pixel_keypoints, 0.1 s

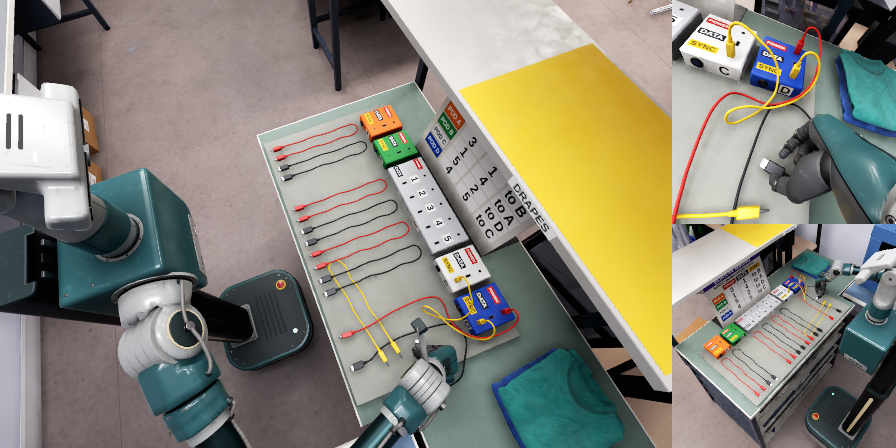R 220 313 788, -21 19 96, 97 -4 22, 11, tips 15 28 125, 15 66 125, 7 43 74, -10 40 66, -21 39 60. Base. Camera 1723, -5 -38 -92

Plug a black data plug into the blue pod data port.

R610718483582687492591686488t500500500i500500500m500500500r500500500l500500500 B500500500
